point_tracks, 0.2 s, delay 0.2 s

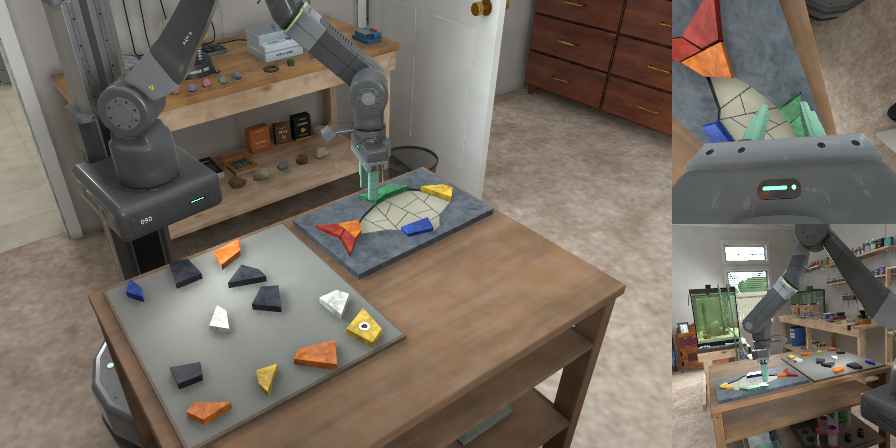R 73 -79 1300, 3 83 56, -28 -54 80, 45. Base. Camera 719, -3 -83 -56
0: (368.0, 138.0, 1.233)
1: (372.6, 194.4, 1.275)
2: (363.3, 180.2, 1.326)
base: (0.000, 0.000, 0.000)

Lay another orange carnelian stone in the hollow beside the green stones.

0: (348.3, 150.3, 1.150)
1: (355.0, 210.1, 1.192)
2: (343.9, 194.8, 1.242)
